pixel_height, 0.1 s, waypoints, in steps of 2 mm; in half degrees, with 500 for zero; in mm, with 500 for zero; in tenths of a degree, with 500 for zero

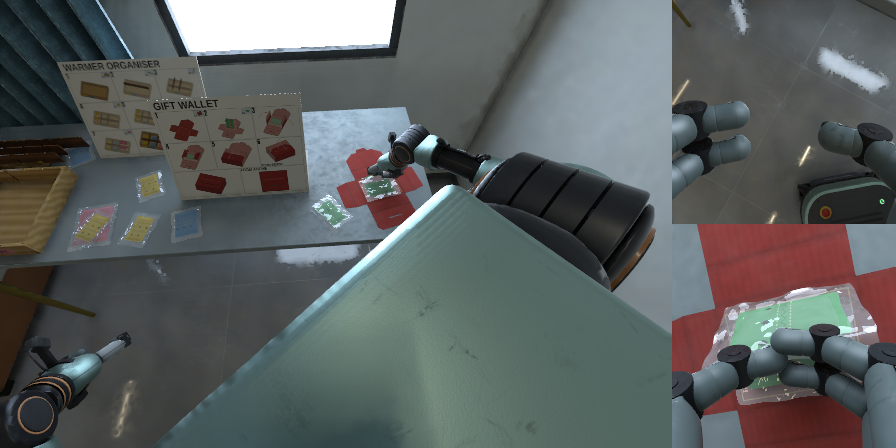R 146 704 595, -15 91 39, 98 9 18, 0, tips 0 -7 130, 12 1 131, -12 4 130. L -468 614 68, -29 82 49, 86 0 51, 40, tips 0 29 130, 12 -28 131, -12 -28 131. Base. Camera 1548, 0 87 50, 100 0 0

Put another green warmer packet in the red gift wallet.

R381174422499499499501t500503498i500497498m500499499 L100348467500500500501t500500500i500500500m500500500 B500500500
